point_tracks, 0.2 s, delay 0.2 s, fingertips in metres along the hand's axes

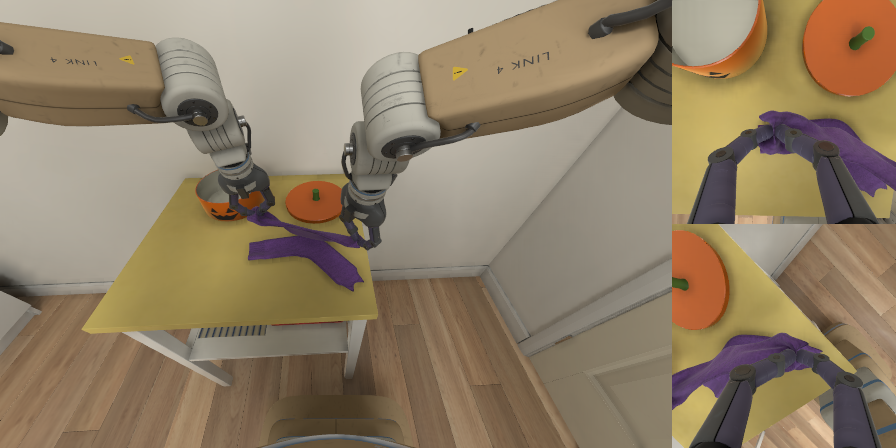R 39 24 499, -7 52 85, 70 63 -33, 0, tips 0 6 142, 0 21 145. L -179 -30 551, 0 49 87, 99 -13 7, 1, tips 0 -3 144, 0 -20 146. Base. Head 0 46. Camera 480, 0 -69 -72
0: (362.4, 201.0, 0.397)
1: (349.8, 231.4, 0.502)
2: (356.6, 237.4, 0.496)
3 thumb: (0.000, 0.006, 0.142)
4 index: (0.000, 0.021, 0.145)
10: (242.0, 177.2, 0.446)
11: (264.1, 210.0, 0.552)
12: (255.3, 211.1, 0.550)
13 thumb: (0.000, -0.003, 0.144)
14 index: (0.000, -0.020, 0.146)
base: (0.000, 0.000, 0.000)
head: (0.000, 0.801)

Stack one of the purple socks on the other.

0: (356.0, 213.0, 0.426)
1: (348.3, 241.8, 0.529)
2: (354.7, 247.4, 0.521)
3 thumb: (0.000, 0.020, 0.132)
4 index: (0.000, -0.006, 0.133)
10: (248.9, 192.1, 0.473)
11: (268.5, 220.4, 0.579)
12: (260.4, 221.5, 0.577)
13 thumb: (0.000, -0.011, 0.140)
14 index: (0.000, -0.006, 0.141)
